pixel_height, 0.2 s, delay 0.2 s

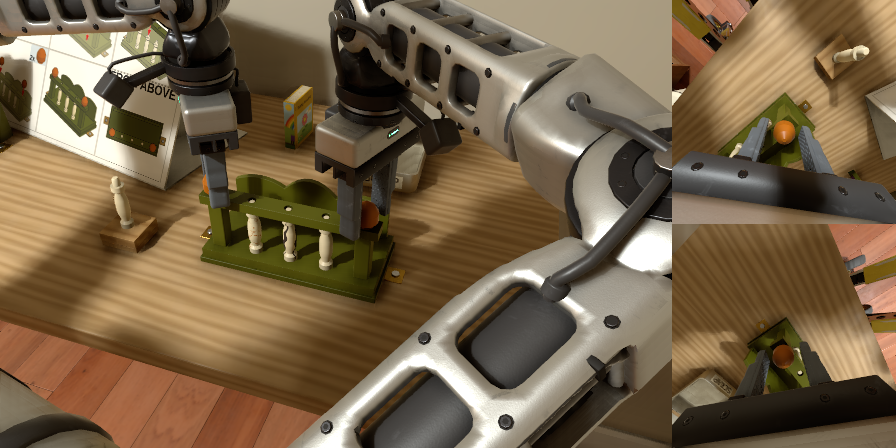R 39 363 464, 0 100 0, -63 0 -78, 44. L -128 364 518, 0 100 0, -31 0 95, 43. Base. Camera 471, 1 63 78, 100 -2 0

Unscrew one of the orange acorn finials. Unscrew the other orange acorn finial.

R365213108500500500456 L215182107500487500458 B500500500
